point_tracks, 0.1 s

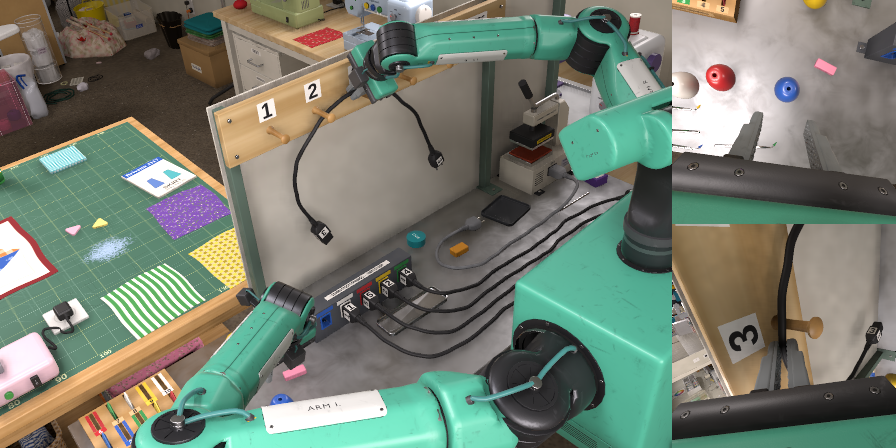R 39 -282 1435, -35 22 91, 46 89 -4, 8. L -103 262 1240, -11 61 78, 77 -44 46, 48. Base. Camera 1127, -10 -80 -59
0: (376.5, 65.8, 1.326)
1: (350.4, 84.3, 1.436)
2: (356.6, 96.0, 1.435)
10: (282.6, 334.2, 1.146)
11: (293.9, 356.1, 1.255)
12: (264.0, 375.9, 1.224)
base: (0.000, 0.000, 0.000)

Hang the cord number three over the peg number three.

0: (376.3, 66.2, 1.327)
1: (348.6, 81.6, 1.437)
2: (358.1, 99.5, 1.435)
10: (282.5, 334.4, 1.146)
11: (293.8, 356.2, 1.255)
12: (263.9, 376.0, 1.224)
